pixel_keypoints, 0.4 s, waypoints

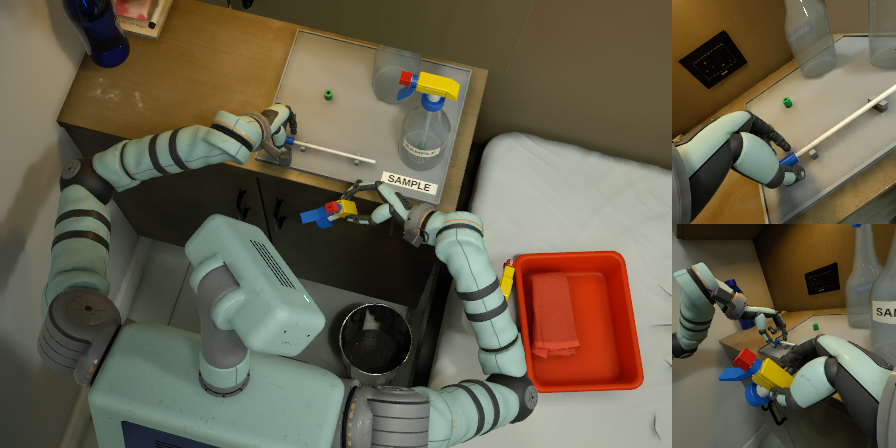R 22 -24 1412, -89 26 38, -16 -95 28, 18, tips 10 27 103, 20 57 105, 4 59 104. L -83 -152 1481, 25 39 89, -26 91 -33, 14, tips 13 -20 105, 13 -58 106, 5 -37 63. Base. Camera 2150, 0 -34 -94

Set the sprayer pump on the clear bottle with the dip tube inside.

R576448500512487501511468498t505528487i498485495m500484494 L432321501451384502455362500t500496500i500504500m500500500 B500500500
